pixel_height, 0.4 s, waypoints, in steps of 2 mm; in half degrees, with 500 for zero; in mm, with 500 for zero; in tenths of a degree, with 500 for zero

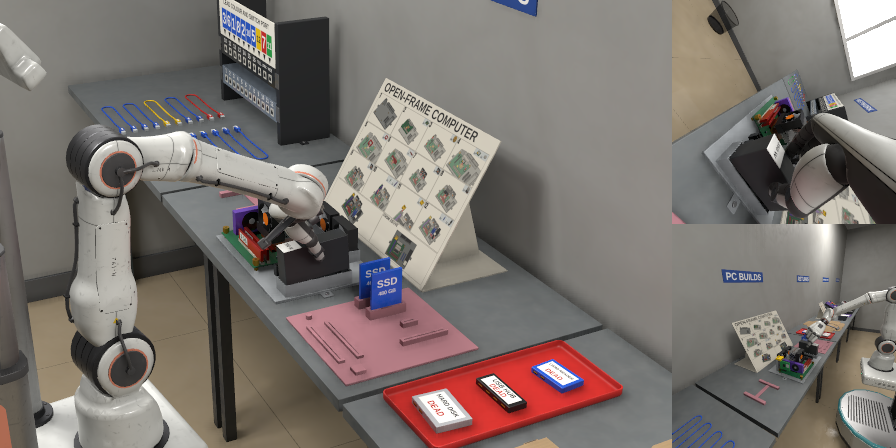R -56 986 2003, 37 85 37, -53 -13 84, 20, tips 22 37 176, 22 92 177, 9 64 89, -14 61 79, -31 60 72. Base. Camera 1888, 0 42 91, 100 0 0

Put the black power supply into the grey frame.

R310248448498500504485t504543483i506464486m500499501r500500500l501500500
